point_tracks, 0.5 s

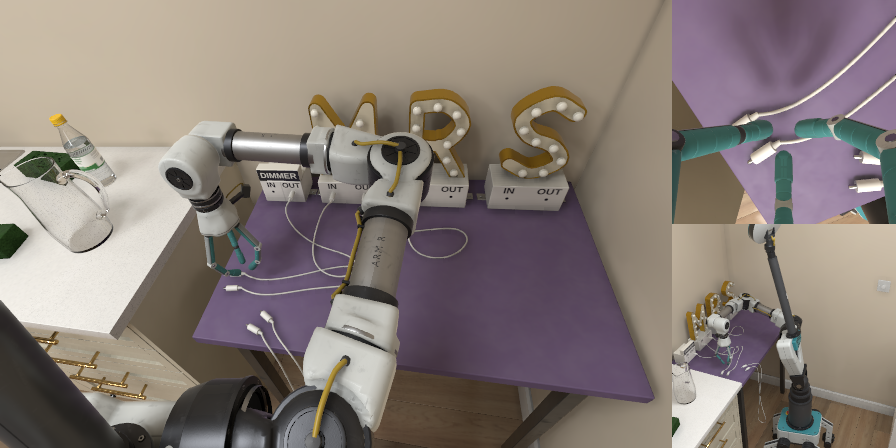R -214 97 818, 13 68 72, 38 64 -67, 22, tips 0 -17 199, 15 8 199, -15 8 199. Base. Camera 696, -13 -68 -72
0: (223.9, 230.4, 0.732)
1: (240.7, 258.3, 0.832)
2: (244.4, 271.3, 0.804)
3: (0.000, -0.017, 0.199)
4: (0.015, 0.008, 0.199)
5: (-0.015, 0.008, 0.199)
base: (0.000, 0.000, 0.000)

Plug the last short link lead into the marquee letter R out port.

0: (213.5, 233.7, 0.729)
1: (230.7, 261.7, 0.829)
2: (235.9, 274.1, 0.802)
3: (0.000, -0.018, 0.199)
